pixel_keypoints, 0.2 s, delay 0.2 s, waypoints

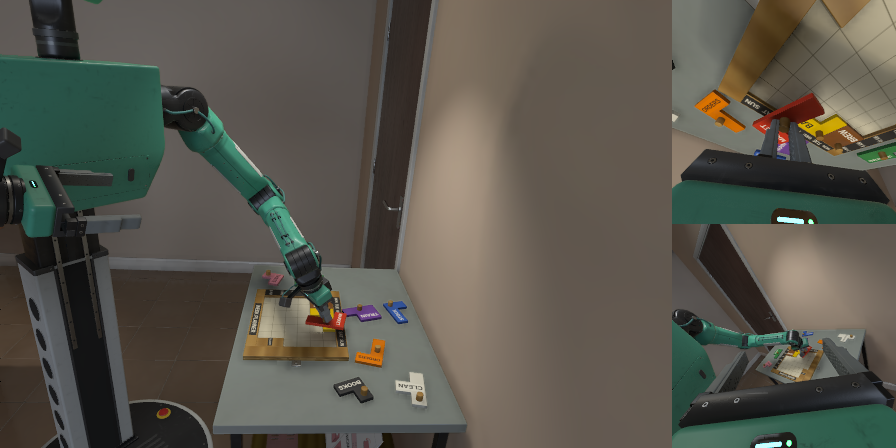R -337 -37 614, 66 -5 75, 64 57 -52, 110. L -31 261 1142, 28 79 55, -57 -32 76, 15. Base. Camera 727, 7 -93 -36

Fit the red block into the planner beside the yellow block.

R185463501268430500297498500 L470600469481640470486645481 B500500500
